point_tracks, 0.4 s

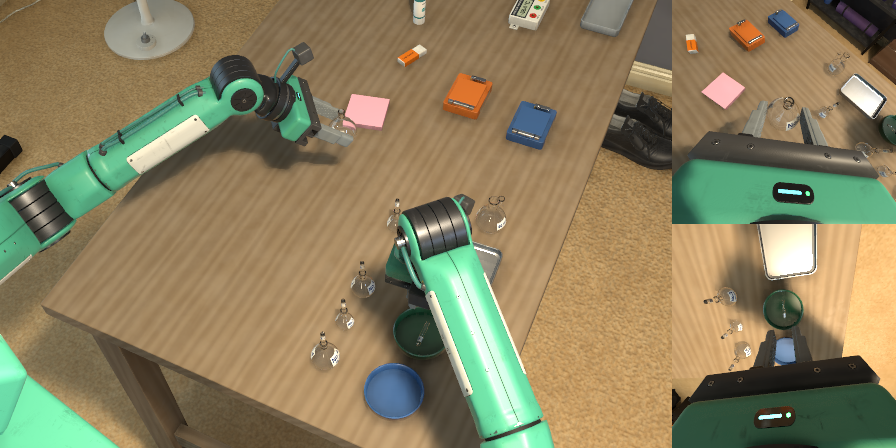R 130 114 1189, 5 51 86, 93 28 -22, 24. L 7 -162 1376, 76 23 61, 23 78 -59, 48. Camera 1155, -5 -59 -80
0: (429.3, 263.5, 1.085)
1: (410.3, 297.3, 1.193)
2: (439.5, 306.6, 1.184)
10: (282.2, 102.9, 1.303)
11: (344.1, 140.7, 1.356)
12: (334.5, 111.8, 1.396)

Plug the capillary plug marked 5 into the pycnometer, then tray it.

0: (417.5, 273.8, 1.140)
1: (401.4, 312.0, 1.243)
2: (428.9, 321.9, 1.230)
10: (282.0, 103.1, 1.303)
11: (343.5, 139.6, 1.358)
12: (334.8, 113.1, 1.395)
